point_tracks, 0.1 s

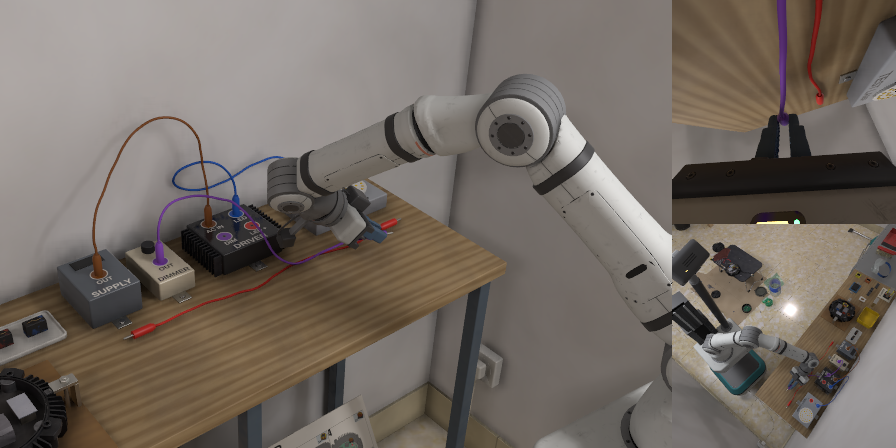R 67 13 1477, 60 32 73, -43 -64 63, 11. Camera 850, 4 -84 -54
0: (331.5, 207.3, 1.389)
1: (378.9, 236.8, 1.467)
2: (370.4, 225.0, 1.486)

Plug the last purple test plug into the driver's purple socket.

0: (342.0, 192.9, 1.364)
1: (372.9, 223.8, 1.461)
2: (368.9, 214.1, 1.470)
